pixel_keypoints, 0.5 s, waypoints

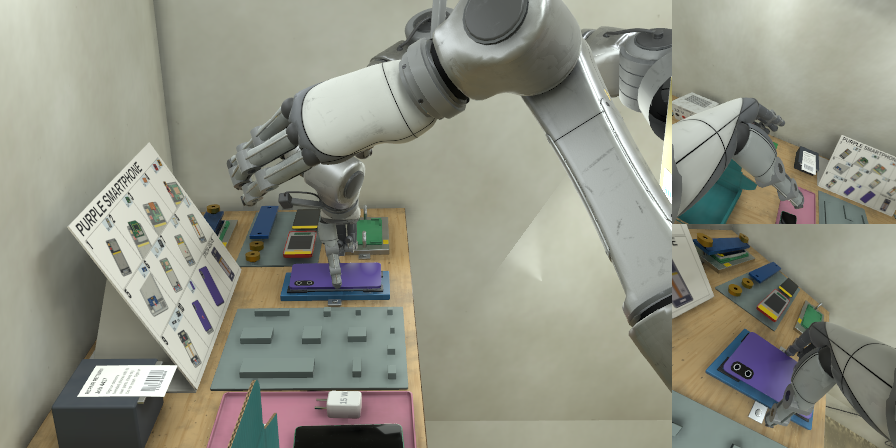R -2 80 1468, 4 95 32, 5 -32 95, 65, tips 9 -6 134, 17 103 137, 7 47 80, -11 43 71. L -30 -64 749, -31 33 89, 88 -24 40, 104, tips 9 10 133, 25 -112 135, 7 -113 135, -11 -113 131. Base. Camera 653, -4 -93 -36

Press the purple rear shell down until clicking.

R495475502497584500499556503t500500500i500504498m500500500r500500499 L508304499525376499405418499 B500500500
